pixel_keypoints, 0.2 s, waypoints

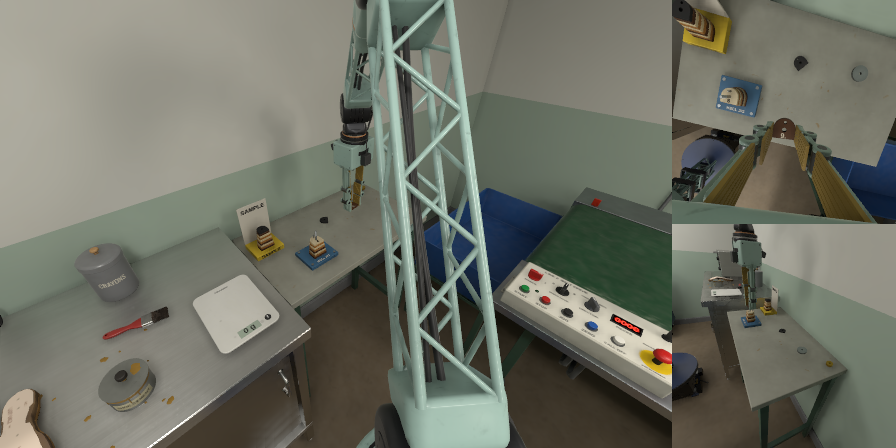R 61 -83 1078, 1 79 62, 67 -47 58, 42. Camera 779, 0 -80 -60

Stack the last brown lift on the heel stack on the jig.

R500428470495478473504469467
